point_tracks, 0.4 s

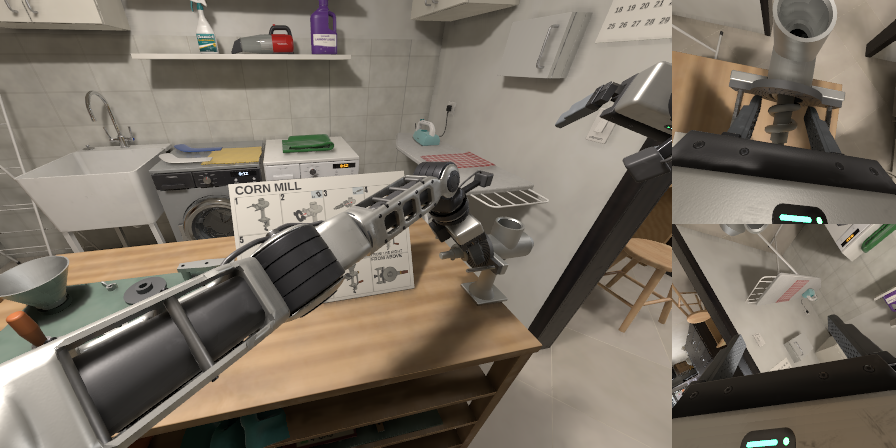R 395 -128 375, 21 -5 98, -86 -49 16, 110. L 285 51 554, 56 60 57, 19 58 -79, 58. Base. Head 14 32. Camera 1354, 0 -85 -53
0: (704.8, 101.8, 0.258)
1: (653.5, 155.4, 0.364)
2: (562.0, 116.5, 0.385)
10: (450.3, 211.9, 0.485)
11: (478.6, 259.2, 0.523)
12: (457.2, 235.6, 0.585)
base: (0.000, 0.000, 0.000)
head: (0.244, 0.558)

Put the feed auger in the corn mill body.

0: (705.1, 101.6, 0.257)
1: (653.7, 155.3, 0.364)
2: (562.1, 116.4, 0.385)
10: (428.1, 220.6, 0.491)
11: (467.2, 261.7, 0.521)
12: (446.3, 238.7, 0.584)
head: (0.241, 0.558)
